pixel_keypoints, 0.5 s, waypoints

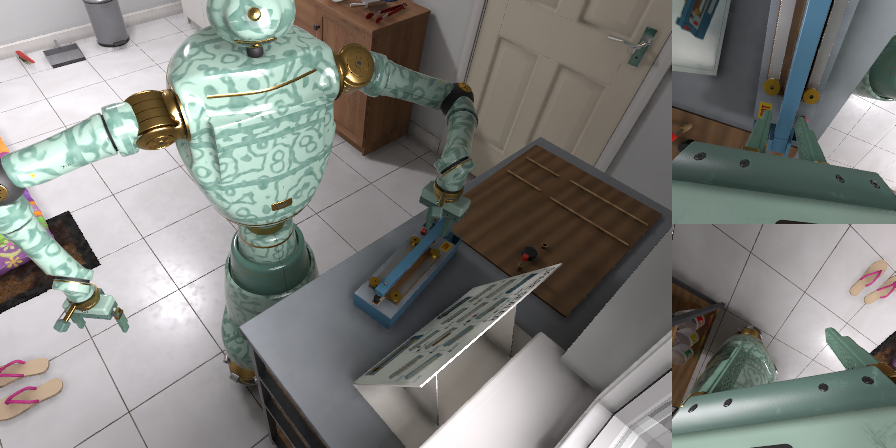R -629 274 1240, -3 68 73, -100 -8 3, 110. L 262 10 1192, -4 69 73, -77 -48 42, 34. Base. Camera 1798, 3 -68 -73

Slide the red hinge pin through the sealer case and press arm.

R252612500 L664447484641500472658509479
